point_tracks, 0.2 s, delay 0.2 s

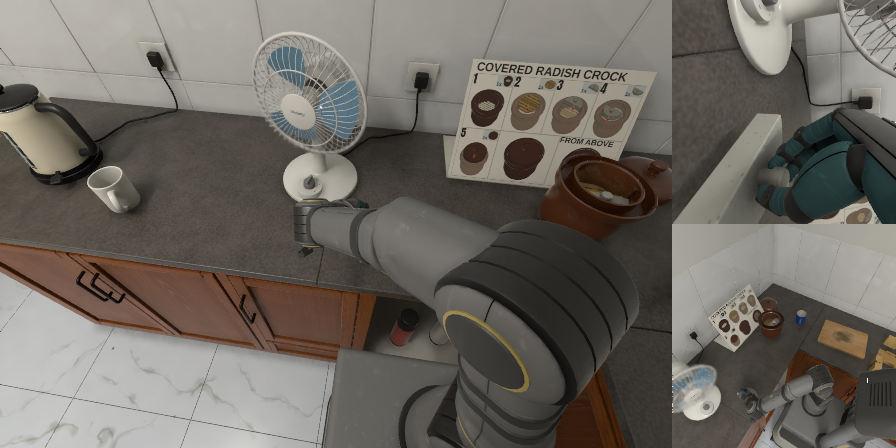R 67 9 659, 57 49 66, 0 -80 60, 14, tips 14 27 104, 18 53 105, 3 54 105. Base. Camera 643, 0 -59 -80
0: (333.8, 196.3, 0.580)
1: (367.1, 233.8, 0.649)
2: (366.1, 220.9, 0.669)
3: (0.014, 0.027, 0.104)
4: (0.018, 0.053, 0.105)
5: (0.003, 0.054, 0.105)
base: (0.000, 0.000, 0.000)

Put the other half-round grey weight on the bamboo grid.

0: (334.1, 196.1, 0.580)
1: (367.2, 231.0, 0.653)
2: (366.7, 223.3, 0.664)
3: (0.014, 0.039, 0.100)
4: (0.017, 0.045, 0.102)
5: (0.003, 0.048, 0.103)
base: (0.036, -0.045, -0.005)
